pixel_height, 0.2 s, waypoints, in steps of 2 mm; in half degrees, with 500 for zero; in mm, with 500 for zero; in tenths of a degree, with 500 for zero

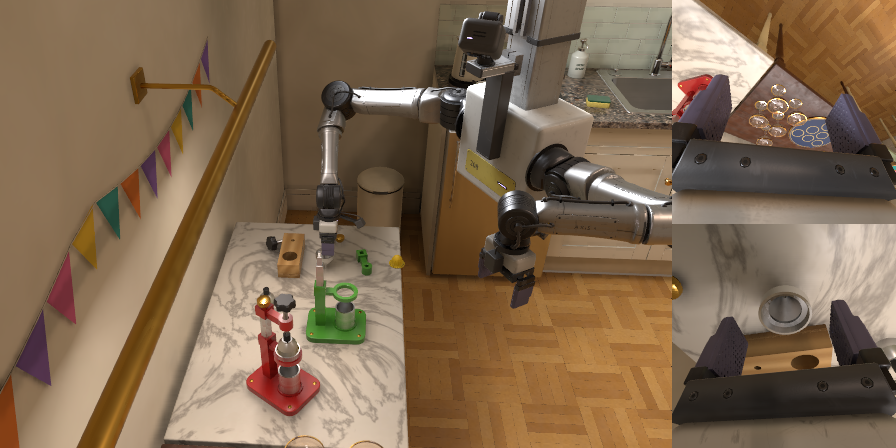R -23 1175 1571, 0 100 0, -6 0 -100, 82. L 341 830 965, 0 100 0, 44 0 -90, 94. Base. Camera 2057, 0 57 82, 100 0 0

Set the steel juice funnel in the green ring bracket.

R328242440500500500500 L502284614 B500500500
